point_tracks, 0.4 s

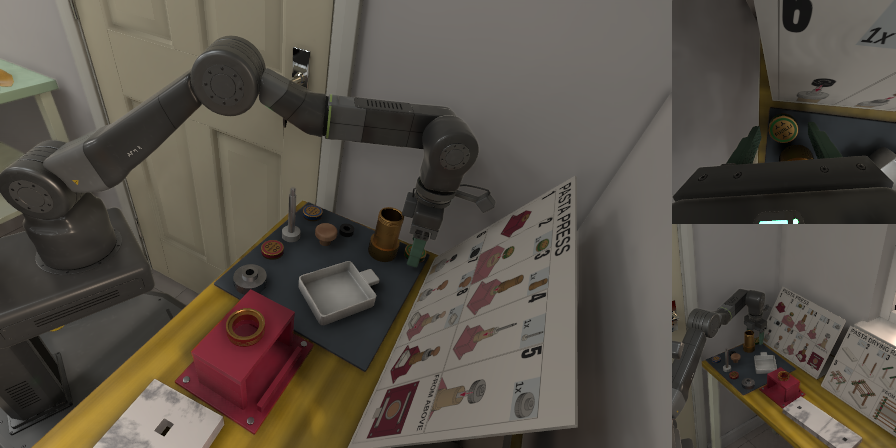R 159 47 743, -11 77 63, -30 58 -76, 67. Base. Camera 515, 11 -77 -63
0: (431.4, 197.6, 0.667)
1: (418.0, 233.6, 0.775)
2: (412.2, 261.1, 0.710)
base: (0.000, 0.000, 0.000)

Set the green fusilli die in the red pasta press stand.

0: (431.2, 198.5, 0.670)
1: (416.4, 240.3, 0.763)
2: (413.3, 255.0, 0.727)
